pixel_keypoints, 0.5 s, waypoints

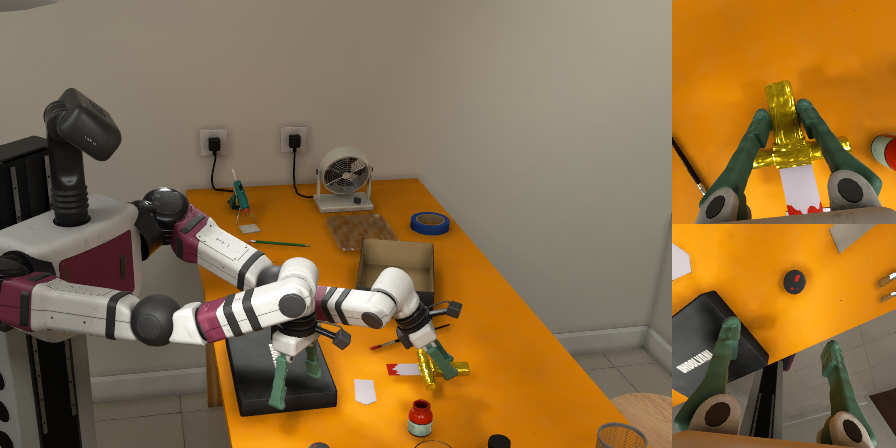R -71 287 1523, -3 91 40, -53 32 -78, 100. L 220 281 1716, 54 75 38, 7 40 -91, 33. Camera 1761, 3 -91 -40

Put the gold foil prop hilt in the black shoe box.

R460652500 L583544593608620578614606571
